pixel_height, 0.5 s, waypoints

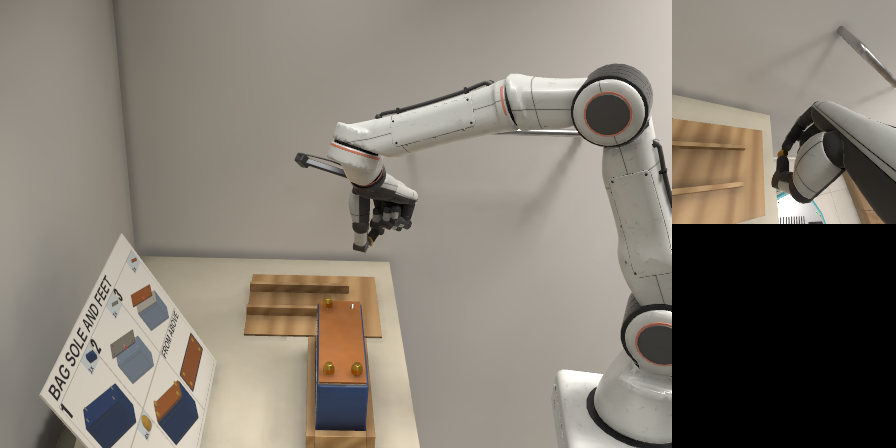R 95 714 1342, 0 100 1, 47 -1 88, 2, tips 24 49 154, 26 83 156, 9 64 89, -15 61 80, -31 60 72. Base. Camera 862, 2 45 89, 100 -4 0

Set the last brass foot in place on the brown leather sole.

R366273155501421500498t501507497i501492497m500499500r500501500l501500500 B500500500
